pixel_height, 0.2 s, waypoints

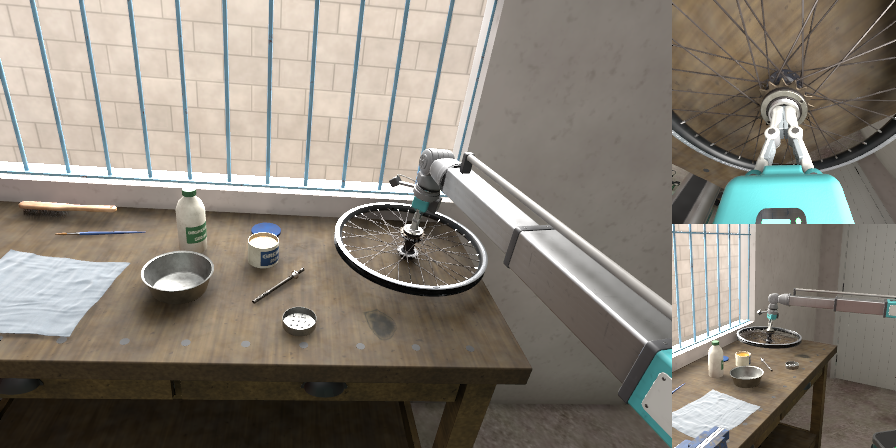R 267 597 1075, -11 99 6, 51 0 86, 0. Camera 695, 4 49 87, 100 -9 0

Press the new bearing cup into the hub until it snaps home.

R413226098500500501500
